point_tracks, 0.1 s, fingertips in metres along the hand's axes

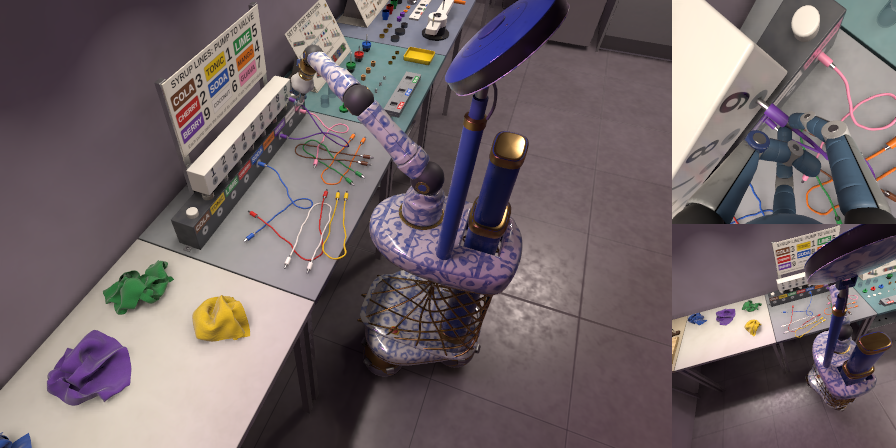R -161 -495 1973, -32 42 85, 90 41 14, 19, tips 0 28 102, 10 9 147, -9 6 147. Base. Camera 2169, -1 -67 -74
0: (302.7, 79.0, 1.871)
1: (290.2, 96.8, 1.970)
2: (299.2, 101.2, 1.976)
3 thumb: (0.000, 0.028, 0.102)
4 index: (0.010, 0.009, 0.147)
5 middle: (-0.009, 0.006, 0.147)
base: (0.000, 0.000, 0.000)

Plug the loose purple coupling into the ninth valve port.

0: (302.2, 77.2, 1.866)
1: (291.4, 95.9, 1.966)
2: (296.9, 98.6, 1.970)
4 index: (0.002, 0.003, 0.142)
5 middle: (0.000, 0.001, 0.142)
